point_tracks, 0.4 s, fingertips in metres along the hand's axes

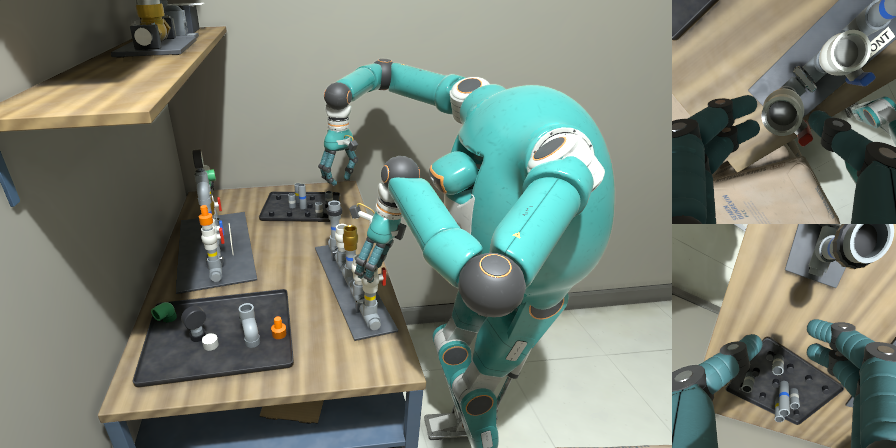R 10 -137 1347, 2 87 49, -81 30 -50, 38, tips 0 -28 145, 12 27 147, -12 27 146. L 81 97 1016, -19 82 54, 51 -38 77, 42, tips 0 30 145, 12 -30 146, -12 -29 146. Base. Camera 745, -3 -87 -49
0: (337.7, 136.5, 1.289)
1: (346.4, 173.7, 1.362)
2: (330.4, 178.6, 1.333)
3 thumb: (0.000, -0.028, 0.145)
4 index: (0.012, 0.027, 0.147)
5 middle: (-0.012, 0.027, 0.146)
10: (385.0, 222.3, 0.952)
11: (377.8, 260.8, 1.040)
12: (365.1, 273.8, 0.992)
13 thumb: (0.000, 0.030, 0.145)
14 index: (0.012, -0.030, 0.146)
15 middle: (-0.012, -0.029, 0.146)
base: (0.000, 0.000, 0.000)

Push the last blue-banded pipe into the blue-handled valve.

0: (337.7, 136.6, 1.289)
1: (346.3, 173.8, 1.362)
2: (330.5, 178.7, 1.333)
3 thumb: (0.000, -0.027, 0.145)
10: (393.3, 217.6, 0.896)
11: (387.4, 258.6, 0.986)
12: (373.2, 273.7, 0.934)
13 thumb: (0.000, 0.033, 0.145)
14 index: (0.012, -0.032, 0.146)
15 middle: (-0.012, -0.032, 0.147)
